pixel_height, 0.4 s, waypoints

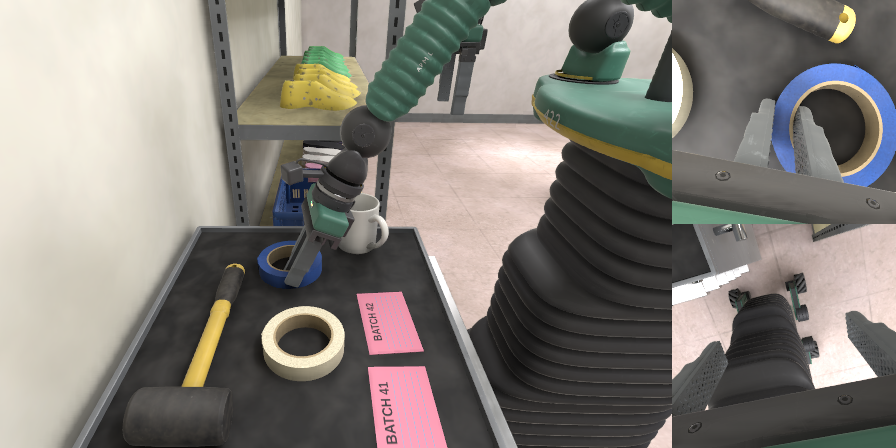R 240 173 818, 0 100 0, 1 0 100, 110. L -64 394 519, -42 91 -6, -16 0 99, 19. Base. Camera 419, 1 50 87, 100 -2 0

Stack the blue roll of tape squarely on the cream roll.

R449101246 L292269031500500500481 B500500500
